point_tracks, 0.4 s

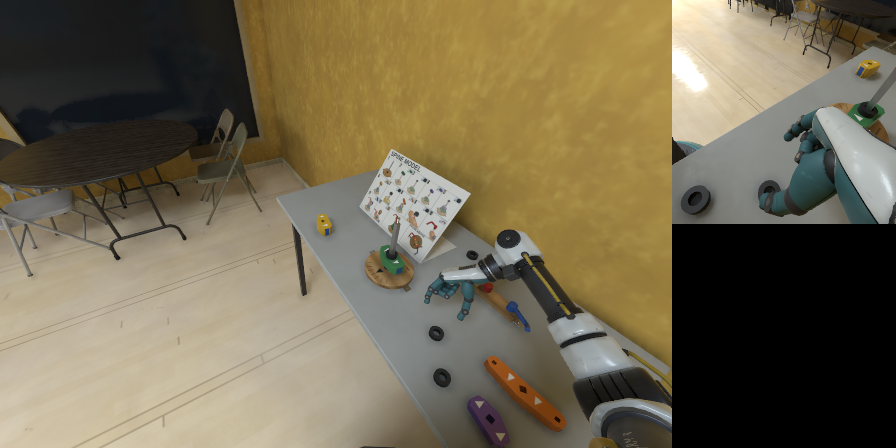R 285 219 687, -27 93 25, -83 -35 43, 48, tips 15 4 125, 15 90 125, 6 44 74, -10 40 66, -22 39 60. Base. Camera 722, 0 -78 -62
0: (460.5, 265.4, 0.657)
1: (456.3, 312.4, 0.672)
2: (430.2, 299.9, 0.701)
3: (0.015, 0.004, 0.125)
4: (0.015, 0.090, 0.125)
5: (0.006, 0.044, 0.074)
6: (-0.010, 0.040, 0.066)
7: (-0.022, 0.039, 0.060)
base: (0.000, 0.000, 0.000)

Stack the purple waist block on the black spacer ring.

0: (469.4, 284.7, 0.611)
1: (472.8, 333.2, 0.630)
2: (443.2, 326.2, 0.645)
6: (-0.010, 0.041, 0.065)
7: (-0.021, 0.039, 0.060)
